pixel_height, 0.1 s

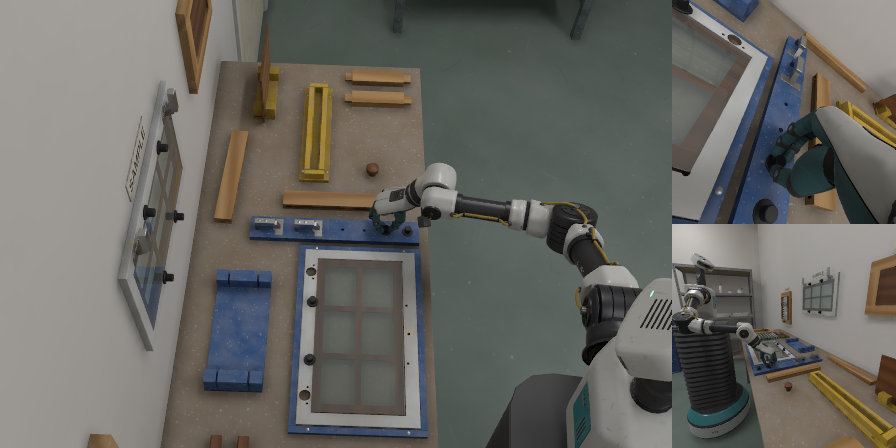R 170 1621 1119, -1 100 0, -98 -1 19, 8, tips 15 36 124, 24 58 125, 6 59 125, -10 40 64, -21 39 57. Base. Camera 1657, 2 82 57, 100 -3 0

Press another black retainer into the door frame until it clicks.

R386224045500500500492t502517494i498490497m499491496r500500497l501500497 B500500500
